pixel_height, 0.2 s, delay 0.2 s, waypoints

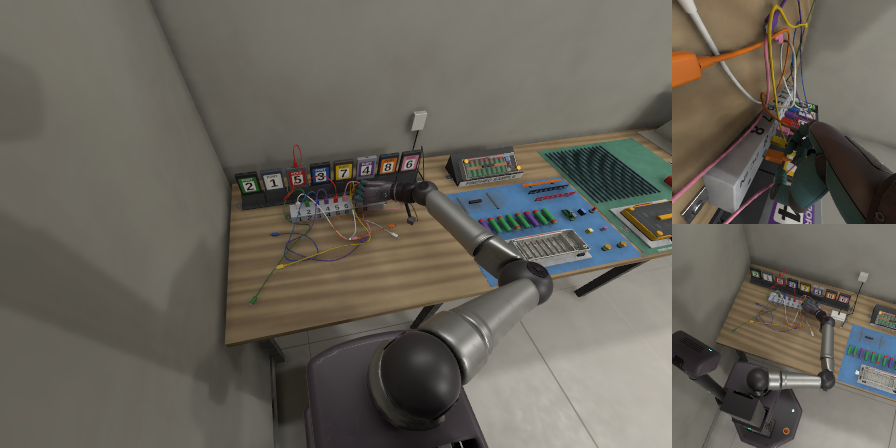R 95 696 693, -36 44 82, -92 -1 -40, 13, tips 18 28 107, 17 68 108, 7 43 74, -10 41 65, -22 39 60. Base. Camera 760, 0 79 61, 100 0 0

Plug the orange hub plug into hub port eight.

R361188067500498499501t500499500i500499500m500499500r500500500l500500500 B499500500
